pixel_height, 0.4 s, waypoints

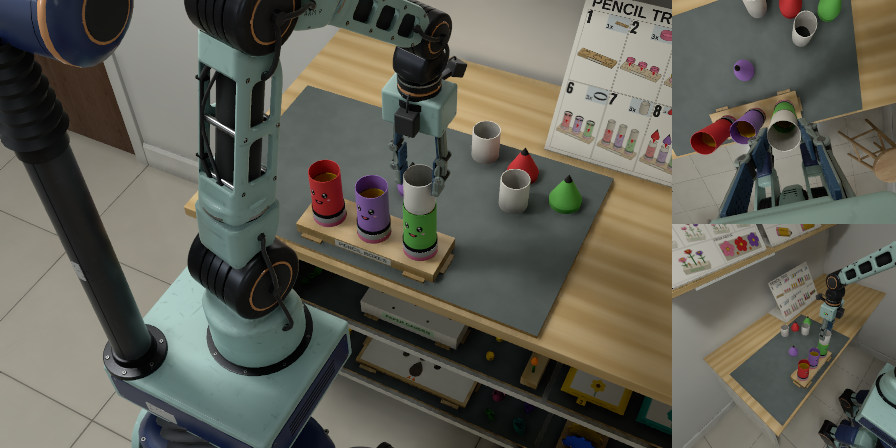R 54 985 972, -1 100 0, 87 1 -49, 51. Base. Camera 1189, -6 74 67, 100 8 0

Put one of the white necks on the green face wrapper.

R419185182500500500497
